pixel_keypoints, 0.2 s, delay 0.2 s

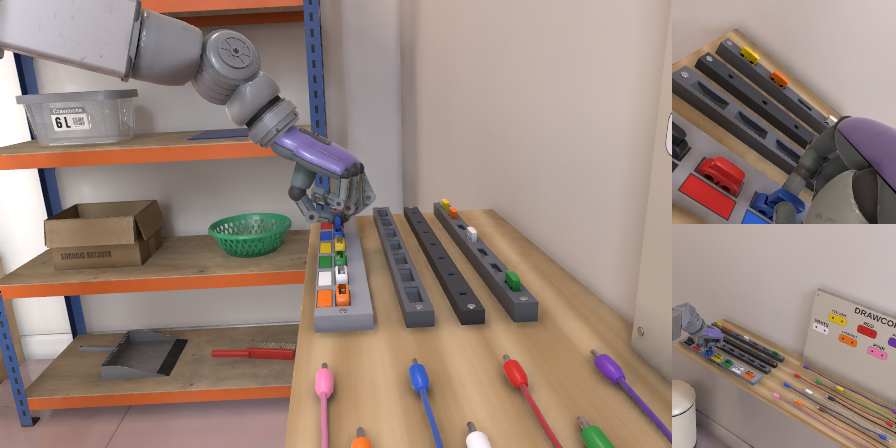R 0 4 659, 8 96 27, 100 -6 -8, 0, tips 17 40 103, 19 59 103, 6 34 77, -8 29 70, -17 31 62. Base. Camera 212, -5 -96 -28

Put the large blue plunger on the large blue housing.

R492367502t500501500i500499500m500500500r500500499l501500501 B500500500
